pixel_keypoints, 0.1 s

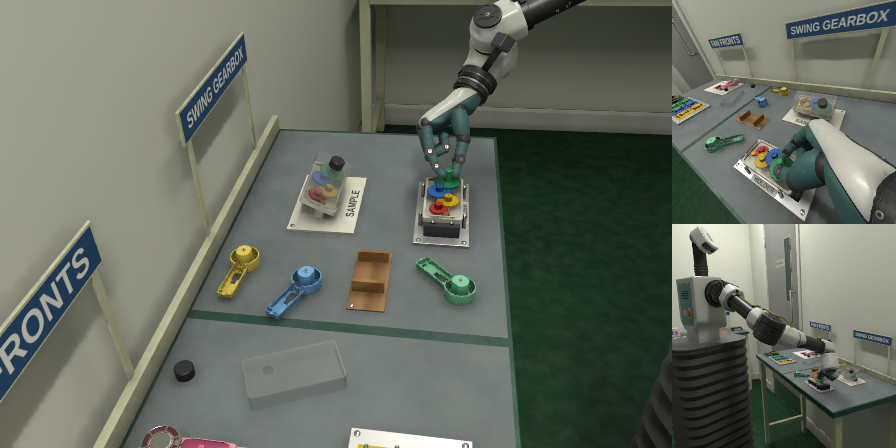R 178 -85 979, 10 98 -15, -99 9 -5, 0, tips 15 37 124, 16 57 125, 6 45 63, -10 42 56, -22 42 51. Base. Camera 585, -5 -80 -60

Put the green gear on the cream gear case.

R601311500t500499500i500499500m500500500r500500500l500500500 B500500500
